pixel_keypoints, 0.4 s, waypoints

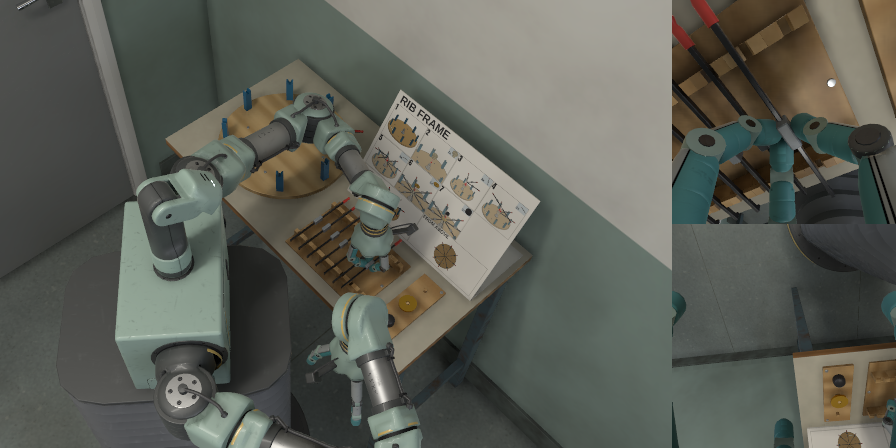R 29 286 1458, -4 56 83, -9 -83 55, 142, tips 0 -82 147, 71 41 147, -71 41 147. L 75 89 1801, -4 56 83, 67 63 -39, 6, tips 0 14 146, 7 -6 144, -7 -6 144. Base. Camera 1592, 4 -56 -83

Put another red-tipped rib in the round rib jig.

R518686500519789500510668500 L507426507507477507501469505t500493496i496505497m504505497 B500500500
